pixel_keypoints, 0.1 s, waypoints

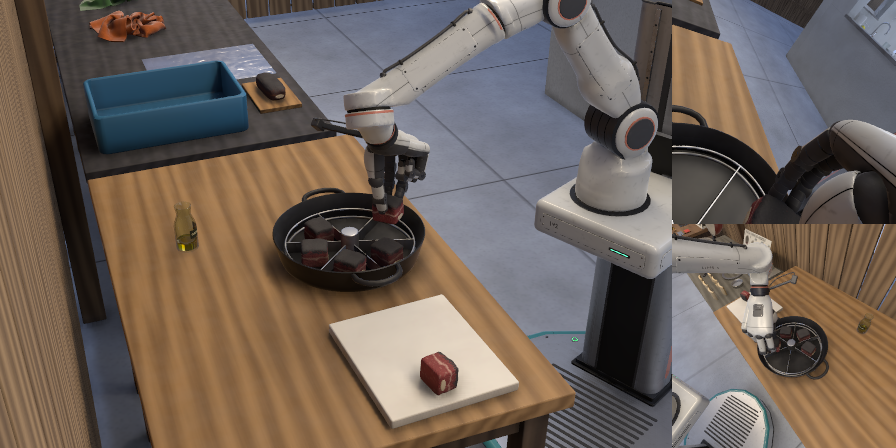R 107 -53 1845, 3 86 52, 44 -48 76, 34, tips 21 39 176, 34 94 178, 9 95 177, -14 61 80, -31 60 72. Camera 1042, -2 -85 -52

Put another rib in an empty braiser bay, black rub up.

R545380518541463522548451515t500504499i500496500m500498499r500500501l500499501
